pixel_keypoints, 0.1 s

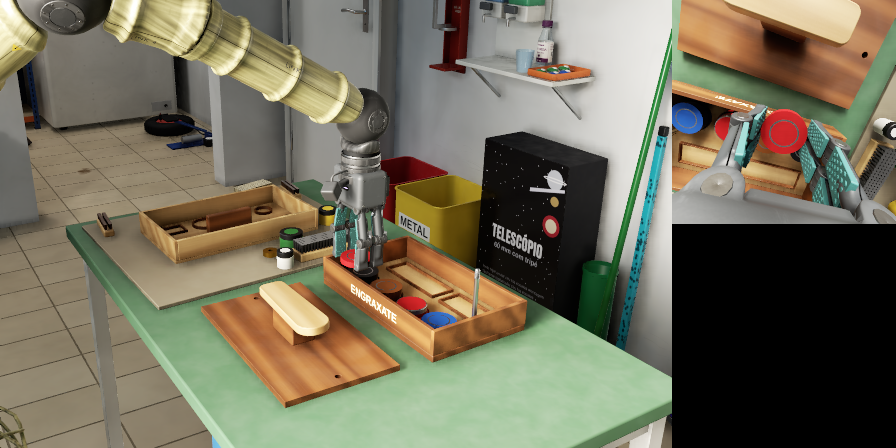R 36 46 1305, -2 93 37, -53 -32 78, 54. Camera 633, 0 -93 -37

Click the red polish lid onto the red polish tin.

R552448483560561486538540481
